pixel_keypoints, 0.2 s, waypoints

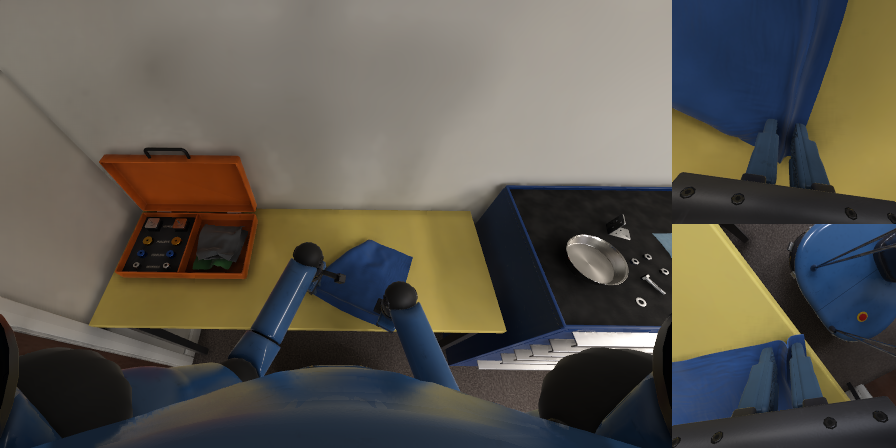R 152 294 849, 0 54 84, -45 75 -48, 18. L -71 204 906, 0 54 84, -45 75 -48, 17. Base. Head 0 57. Camera 887, 0 -54 -84

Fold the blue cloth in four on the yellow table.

R555626504550636501546649506 L475570502476597505479587499 B500500500
